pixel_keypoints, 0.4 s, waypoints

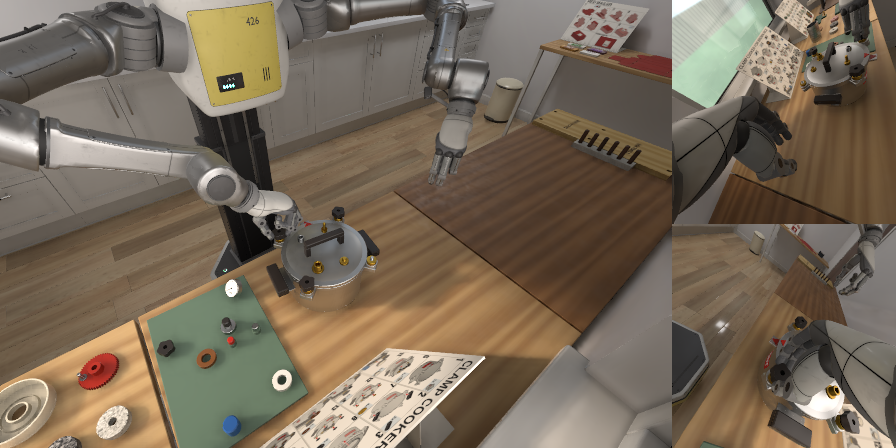R -138 17 750, -3 71 71, 86 -34 37, 25, tips 15 30 134, 26 70 134, 6 71 135, -12 47 60. L 259 -128 799, -2 71 71, 30 -67 68, 32, tips 15 -27 135, 26 -74 136, 7 -75 136, -11 -43 71. Base. Camera 703, 2 -71 -71

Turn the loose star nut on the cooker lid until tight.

R436452499436510507449507491t501532487i497486496m500486494r500500500 L612361500599418497598432503t500500500m500500500r500500500 B500500500
